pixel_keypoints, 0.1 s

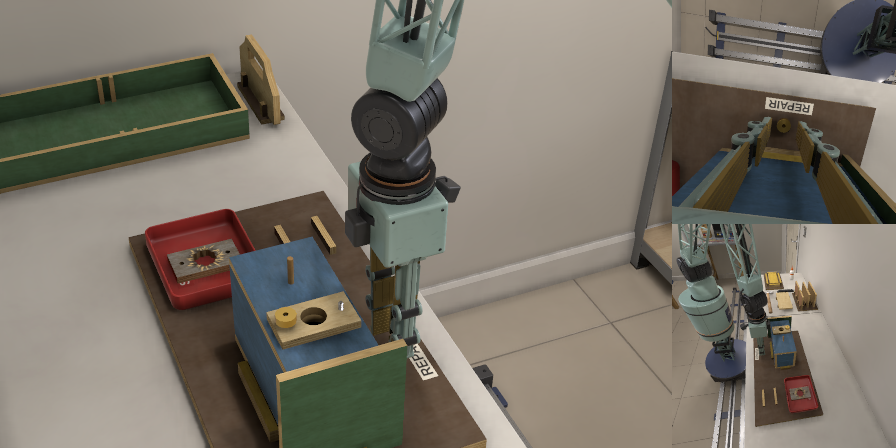R 73 140 1468, 1 79 62, 37 57 -73, 44. Camera 1094, 0 -78 -62

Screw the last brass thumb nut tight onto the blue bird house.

R556563506
